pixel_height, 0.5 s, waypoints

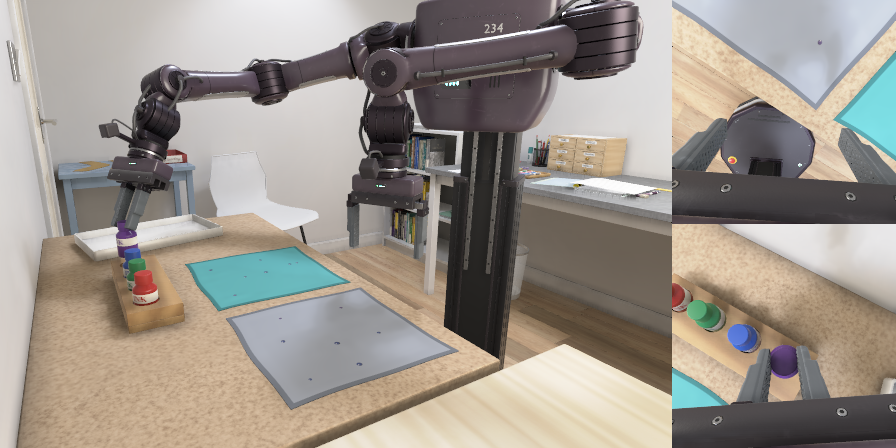R -389 221 812, -21 87 -45, -90 0 43, 24. L 86 243 748, 0 100 0, -86 0 50, 110. Base. Camera 335, 0 27 96, 100 0 0

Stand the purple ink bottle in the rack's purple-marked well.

R125224109500500500490 L384244092500500500500 B500500500
